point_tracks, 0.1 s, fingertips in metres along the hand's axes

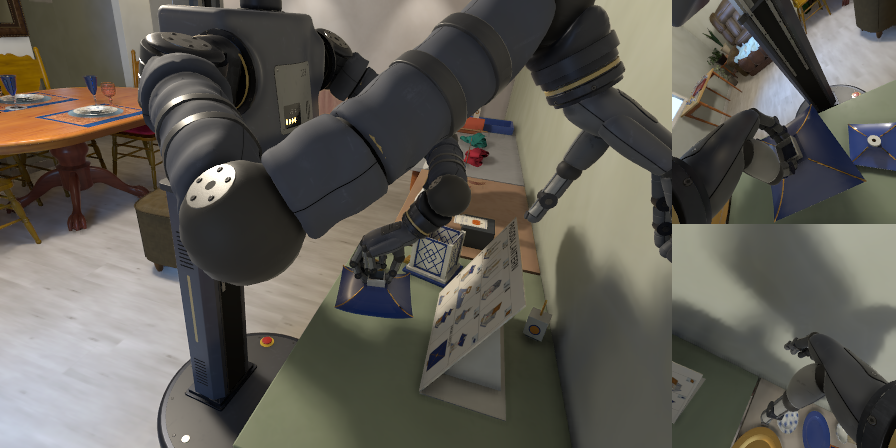R 265 1 401, -6 88 47, 91 24 -33, 96, tips 15 -12 123, 21 106 124, 4 106 125, -13 107 122, -28 104 102. L 82 104 802, -6 89 46, 99 12 -8, 30, tips 15 -25 124, 23 -70 125, 6 -70 125, -10 -43 57, -21 -41 52. Base. Camera 607, 6 -88 -47
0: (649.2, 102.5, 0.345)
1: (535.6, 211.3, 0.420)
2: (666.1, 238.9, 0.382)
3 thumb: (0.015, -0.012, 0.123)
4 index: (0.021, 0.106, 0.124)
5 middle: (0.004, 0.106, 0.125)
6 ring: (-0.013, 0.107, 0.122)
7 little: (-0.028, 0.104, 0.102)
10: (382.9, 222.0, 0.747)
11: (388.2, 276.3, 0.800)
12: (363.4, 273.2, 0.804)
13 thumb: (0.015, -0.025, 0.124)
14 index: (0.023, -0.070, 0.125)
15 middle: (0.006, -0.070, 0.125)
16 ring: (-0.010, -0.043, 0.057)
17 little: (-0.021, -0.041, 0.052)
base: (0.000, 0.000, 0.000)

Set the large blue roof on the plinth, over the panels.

0: (648.6, 102.6, 0.345)
1: (535.2, 211.4, 0.420)
2: (665.7, 239.0, 0.382)
10: (398.8, 200.6, 0.770)
11: (399.2, 253.6, 0.826)
12: (382.5, 253.1, 0.824)
13 thumb: (0.018, -0.049, 0.116)
14 index: (0.022, -0.056, 0.121)
15 middle: (0.006, -0.061, 0.122)
16 ring: (-0.010, -0.043, 0.056)
